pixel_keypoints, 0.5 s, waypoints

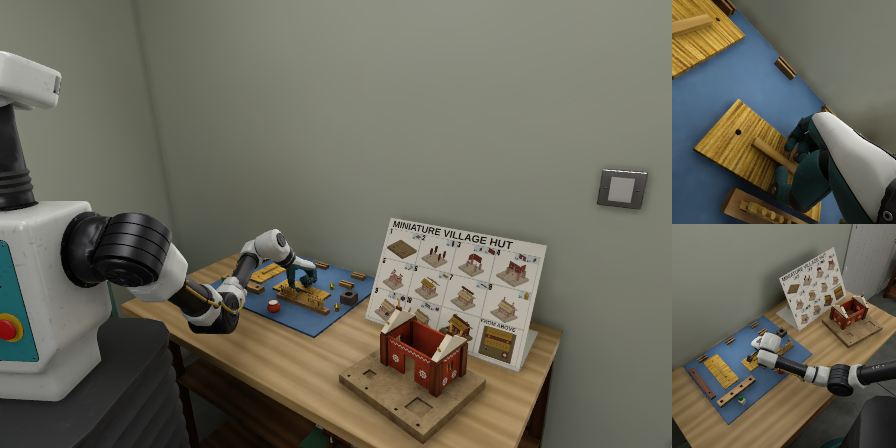R -107 217 1360, 14 96 23, 63 -27 73, 12, tips 17 28 106, 18 66 107, 6 43 74, -10 40 66, -21 39 60. Base. Camera 665, -5 -94 -33

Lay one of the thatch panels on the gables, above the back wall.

R460546500464600503469596497t501500500i501491500m500500500r501500500l500500500
